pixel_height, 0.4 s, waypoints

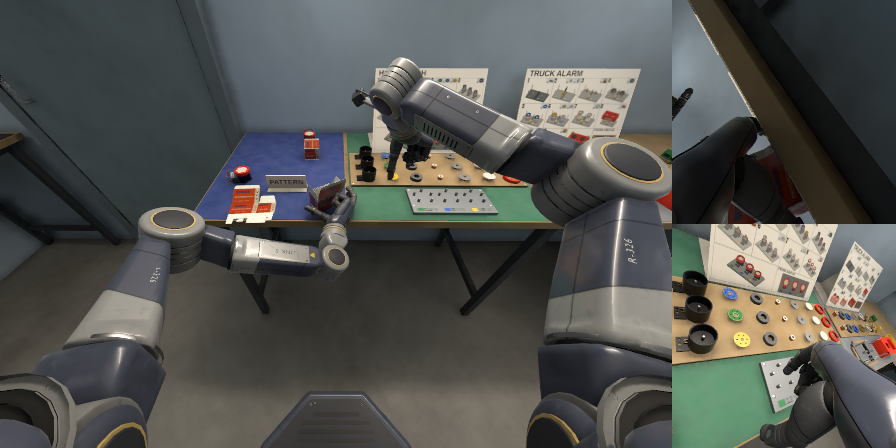R 169 321 514, 0 100 0, 71 0 71, 46, tips 15 5 125, 15 88 126, 6 43 75, -10 40 66, -21 39 59. L -23 436 521, -52 0 85, -85 3 -52, 96, tips 11 22 119, 22 -117 119, 4 -120 123, -10 -43 56, -22 -42 51. Base. Head 0 46. Camera 462, 0 72 70, 100 0 0

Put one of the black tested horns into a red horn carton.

R399167142500500500501t500500500i500500500m500500500r500500500l500500500 L334203059488500493500t500500500i501500500m500500500r500500500l500500500 B500500500 E501500
